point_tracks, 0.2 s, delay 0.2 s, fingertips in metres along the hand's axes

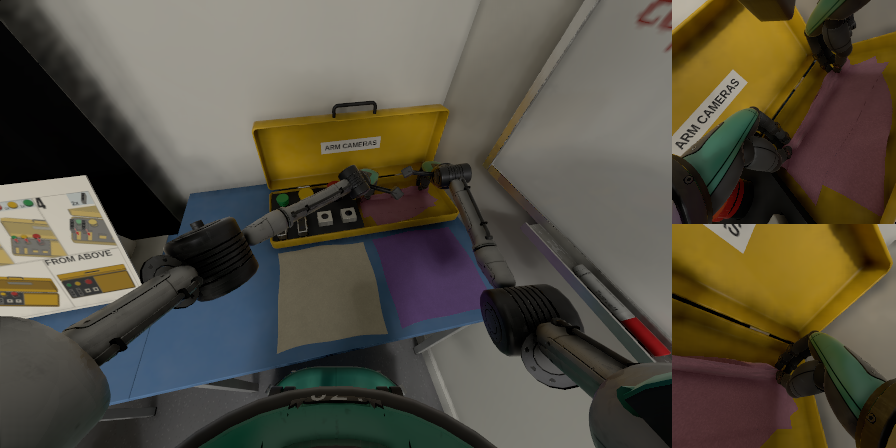R 287 -128 760, 3 43 90, 15 -89 42, 0, tips 15 43 122, 23 56 125, 5 53 125, -10 43 56, -22 42 51. L 107 -93 737, 8 45 89, -35 85 -40, 0, tips 16 -44 122, 22 -56 127, 4 -57 124, -12 -50 122, -28 -52 110. Base. Head 0 46. Camera 1315, 0 -62 -78
0: (432.5, 161.2, 0.652)
1: (419.8, 187.8, 0.755)
2: (419.7, 182.9, 0.764)
3 thumb: (0.015, 0.043, 0.122)
4 index: (0.023, 0.056, 0.125)
5 middle: (0.005, 0.053, 0.125)
6 ring: (-0.010, 0.043, 0.056)
7 little: (-0.022, 0.042, 0.051)
10: (369.8, 170.6, 0.630)
11: (366.7, 197.2, 0.733)
12: (368.5, 192.3, 0.741)
13 thumb: (0.016, -0.044, 0.122)
14 index: (0.022, -0.056, 0.127)
15 middle: (0.004, -0.057, 0.124)
16 ring: (-0.012, -0.050, 0.122)
17 little: (-0.028, -0.052, 0.110)
base: (0.000, 0.000, 0.000)
head: (0.000, 0.802)

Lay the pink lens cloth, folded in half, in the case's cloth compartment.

0: (431.4, 161.4, 0.658)
1: (418.8, 187.5, 0.763)
2: (418.8, 182.7, 0.771)
3 thumb: (0.019, 0.064, 0.112)
4 index: (0.020, 0.042, 0.119)
5 middle: (0.005, 0.042, 0.119)
6 ring: (-0.010, 0.042, 0.056)
10: (368.4, 170.5, 0.636)
11: (365.5, 196.6, 0.739)
12: (367.2, 191.8, 0.747)
13 thumb: (0.017, -0.056, 0.118)
14 index: (0.020, -0.043, 0.121)
15 middle: (0.005, -0.056, 0.124)
17 little: (-0.027, -0.052, 0.110)
